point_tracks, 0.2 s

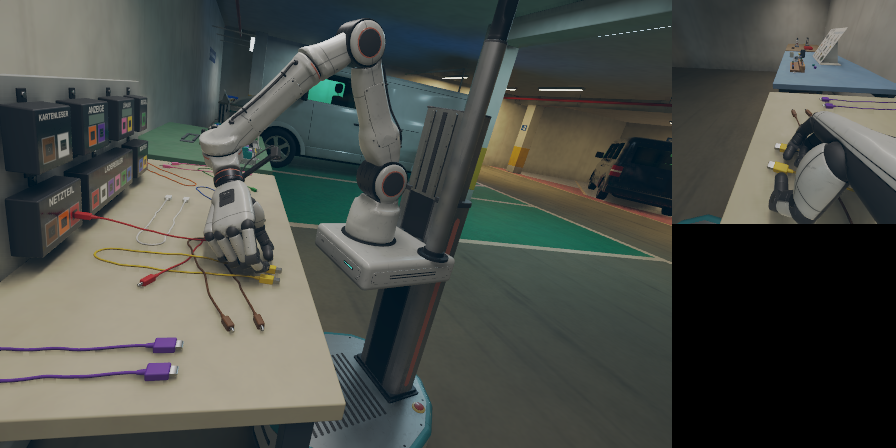R -145 90 754, 36 88 31, 0 33 -94, 13, tips 24 42 155, 25 91 157, 9 62 105, -14 57 94, -30 55 85. Base. Camera 1210, 18 -93 -31
0: (241.8, 215.5, 0.717)
1: (268.2, 262.0, 0.770)
2: (265.5, 268.8, 0.739)
3: (0.024, 0.042, 0.155)
4: (0.025, 0.091, 0.157)
5: (0.009, 0.062, 0.105)
6: (-0.014, 0.057, 0.094)
7: (-0.030, 0.055, 0.085)
base: (0.000, 0.000, 0.000)

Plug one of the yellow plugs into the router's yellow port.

0: (241.7, 216.7, 0.720)
1: (267.8, 263.1, 0.772)
2: (265.1, 269.9, 0.741)
